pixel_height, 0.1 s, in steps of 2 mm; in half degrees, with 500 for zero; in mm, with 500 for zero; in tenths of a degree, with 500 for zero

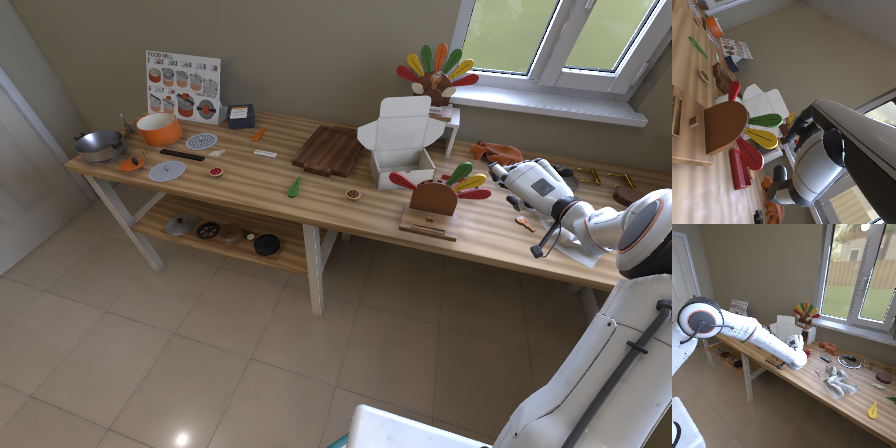R 482 577 693, 9 65 76, -59 -58 56, 30, tips 23 31 156, 23 102 158, 9 62 105, -14 57 94, -30 56 85. Base. Camera 1599, 0 72 69, 100 0 0

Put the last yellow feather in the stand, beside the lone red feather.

R512191509494512513501t500500500i500500500m500499499r500500500l500500499 B500500500
